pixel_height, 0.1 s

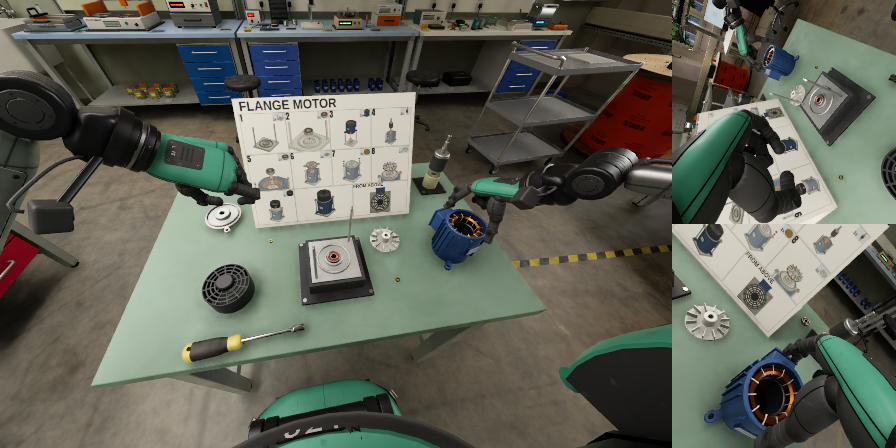R 311 378 341, 0 100 -1, -41 1 91, 96, tips 15 -11 123, 24 105 124, 6 106 125, -10 40 66, -22 39 60. L -174 275 282, -3 93 37, -100 0 -7, 12, tips 17 -28 106, 18 -66 108, 7 -44 74, -10 -40 66, -21 -39 60. Base. Head -9 42. Camera 494, 2 76 65, 100 -2 0

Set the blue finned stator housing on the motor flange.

R465223106500500500500t500499500i499500500m500500500r500500500l500500501 L232202219t500501501i500499500m500500500l501500499 B500500500
